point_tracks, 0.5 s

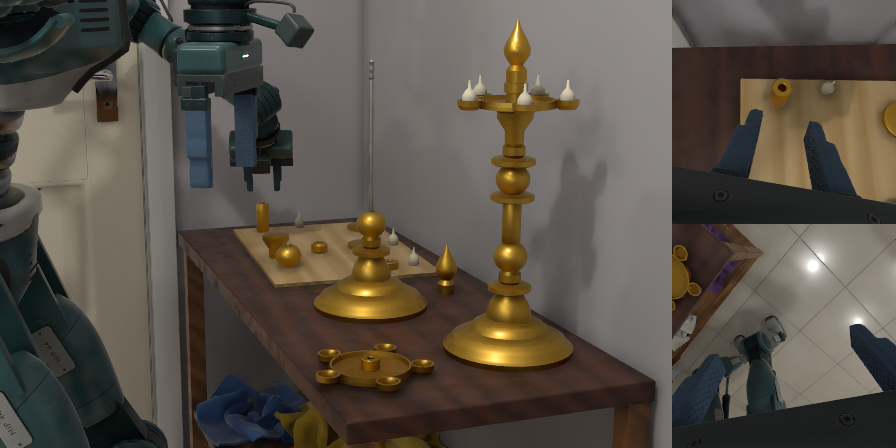R -110 -59 1082, 1 97 22, -27 22 -94, 110. L -133 -75 2009, -1 62 79, 100 -1 3, 38. Base. Camera 1199, 0 -98 -22
0: (220.1, 40.4, 1.055)
1: (246.5, 153.1, 1.143)
2: (198.5, 175.0, 1.021)
10: (259.8, 138.0, 1.914)
11: (278.3, 182.1, 2.010)
12: (246.6, 182.5, 2.008)
base: (0.000, 0.000, 0.000)

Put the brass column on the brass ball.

0: (220.0, 40.4, 1.055)
1: (246.5, 153.0, 1.143)
2: (198.4, 175.0, 1.021)
10: (259.8, 138.0, 1.923)
11: (276.8, 181.8, 2.019)
12: (245.2, 182.5, 2.016)
